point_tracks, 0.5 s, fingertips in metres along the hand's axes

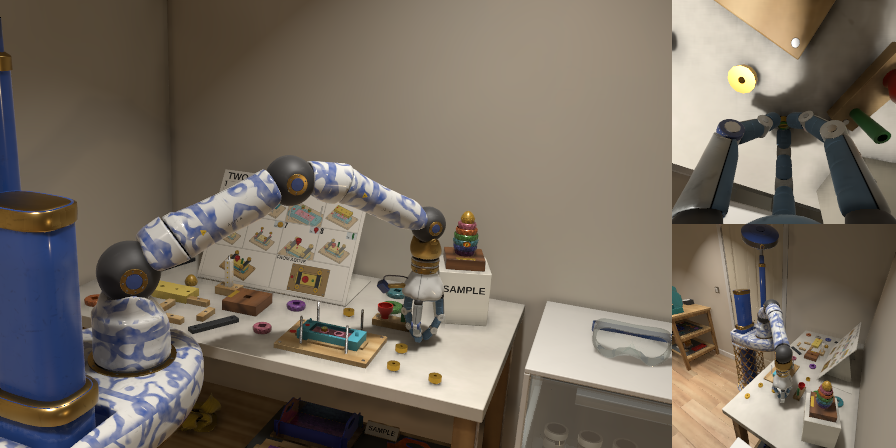R 185 241 1592, -3 96 29, 34 -26 90, 9, tips 0 -13 146, 11 6 146, -11 6 147. Base. Camera 708, 4 -96 -29
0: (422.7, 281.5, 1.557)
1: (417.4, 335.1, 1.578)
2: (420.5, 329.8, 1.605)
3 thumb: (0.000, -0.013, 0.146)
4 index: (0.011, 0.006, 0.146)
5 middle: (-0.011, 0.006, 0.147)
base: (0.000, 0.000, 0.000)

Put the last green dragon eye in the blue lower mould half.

0: (383.3, 264.8, 1.515)
1: (398.8, 312.5, 1.560)
2: (402.3, 306.6, 1.575)
3 thumb: (0.000, -0.007, 0.143)
4 index: (0.002, 0.002, 0.142)
5 middle: (-0.002, 0.001, 0.142)
